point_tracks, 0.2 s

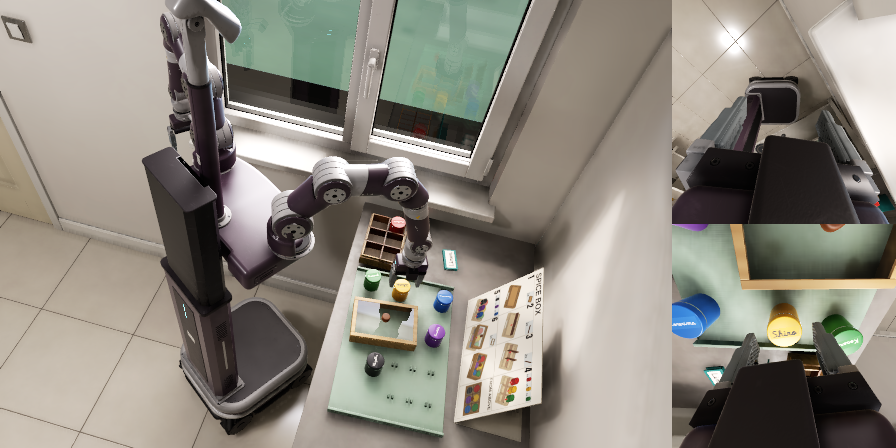R 216 183 1750, -10 63 77, -99 -2 -11, 72. L -507 -281 1909, -9 63 77, 87 -33 37, 94. Base. Camera 1544, 9 -63 -77
0: (411.2, 259.1, 1.657)
1: (417.6, 281.0, 1.755)
2: (389.0, 280.8, 1.745)
10: (183.9, 114.5, 1.816)
11: (204.0, 137.1, 1.930)
12: (172.1, 146.3, 1.888)
base: (0.000, 0.000, 0.000)

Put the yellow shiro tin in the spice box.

0: (410.7, 259.1, 1.658)
1: (417.5, 281.0, 1.756)
2: (388.9, 280.9, 1.746)
10: (183.7, 114.6, 1.816)
11: (203.8, 137.1, 1.930)
12: (171.9, 146.3, 1.888)
